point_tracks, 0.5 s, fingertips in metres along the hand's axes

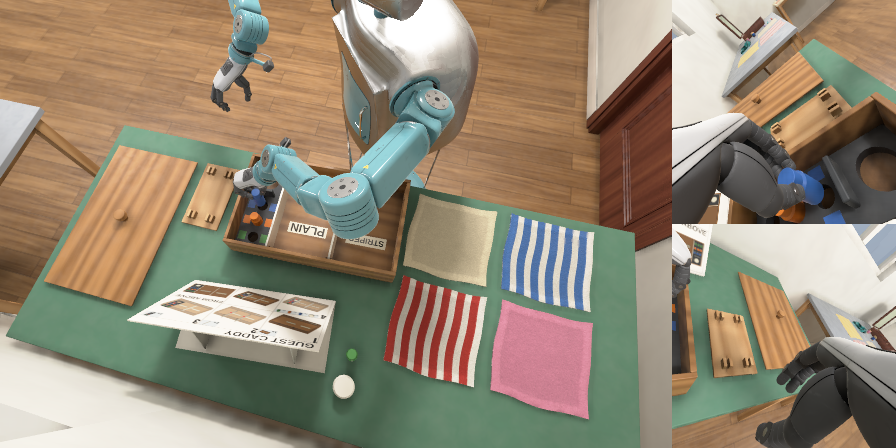R -288 -353 1072, 4 38 93, -90 42 -13, 50, tips 15 15 124, 21 79 126, 4 79 126. L -230 -92 1059, 4 37 93, 100 2 -5, 15, tips 16 -30 124, 20 -61 125, 4 -60 125. Base. Camera 1063, -4 -37 -93
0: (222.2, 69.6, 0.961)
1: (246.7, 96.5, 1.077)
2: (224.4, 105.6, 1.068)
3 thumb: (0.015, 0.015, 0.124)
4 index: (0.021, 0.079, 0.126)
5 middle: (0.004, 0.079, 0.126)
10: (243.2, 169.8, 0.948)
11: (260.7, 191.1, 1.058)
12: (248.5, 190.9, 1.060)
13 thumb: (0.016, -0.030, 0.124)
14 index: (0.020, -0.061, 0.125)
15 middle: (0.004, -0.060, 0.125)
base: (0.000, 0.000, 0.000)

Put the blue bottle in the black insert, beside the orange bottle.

0: (222.3, 69.7, 0.961)
1: (246.8, 96.6, 1.077)
2: (224.4, 105.7, 1.068)
10: (244.9, 173.0, 0.963)
11: (259.3, 193.7, 1.074)
12: (252.5, 193.6, 1.075)
13 thumb: (0.018, -0.058, 0.113)
14 index: (0.020, -0.042, 0.118)
15 middle: (0.005, -0.052, 0.121)
